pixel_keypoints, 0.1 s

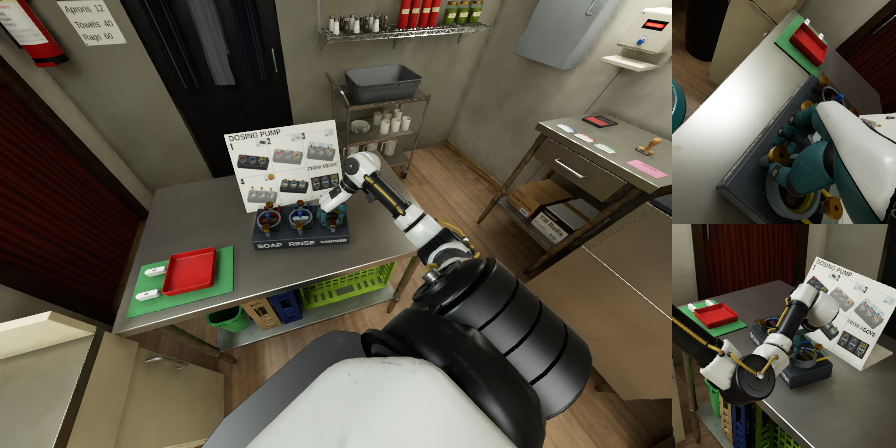R -10 -7 758, 1 64 77, -96 23 -18, 17, tips 16 31 124, 24 64 125, 5 62 124, -10 43 55, -22 42 51. Base. Head -40 50. Camera 682, 0 -64 -77

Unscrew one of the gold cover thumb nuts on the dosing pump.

R495457500498494502494498498t502525490i498487496m500489496r500499500l500500500 B500500500
